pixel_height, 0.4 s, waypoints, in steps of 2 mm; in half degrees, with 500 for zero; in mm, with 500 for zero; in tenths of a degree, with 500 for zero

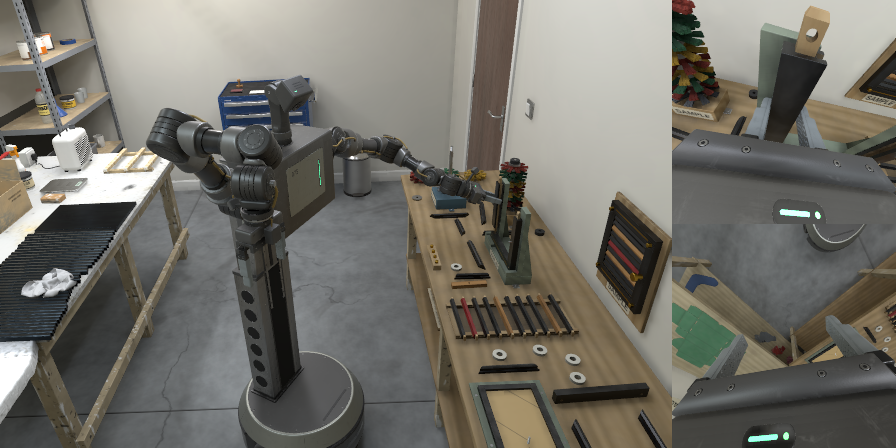R -191 643 950, 0 100 0, 50 0 86, 110. L 613 982 1877, 93 36 1, 1 0 -100, 35. Base. Camera 2001, -2 49 87, 100 5 0

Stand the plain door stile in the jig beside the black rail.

R264266679 L496200505500500501465 B500500500
